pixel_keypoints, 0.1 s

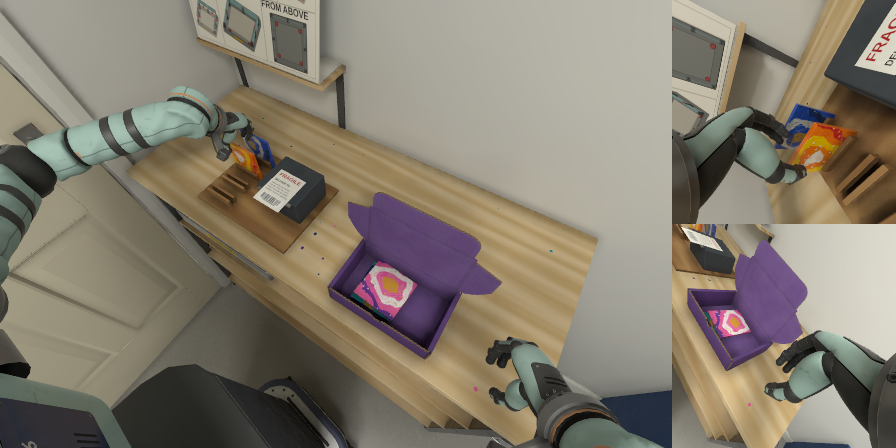R 210 199 415, -8 51 86, 25 -82 51, 26, tips 13 20 105, 18 59 105, 3 58 105. L -238 -198 768, -22 34 91, -58 70 -41, 43, tips 12 -12 104, 18 -67 105, 3 -67 105. Base. Camera 646, -6 -54 -84

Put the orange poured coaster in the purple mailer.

R720708500t500500500i500500500m500500501 L400334514395393515411373510t500496500i500505500m500505500 B500500500
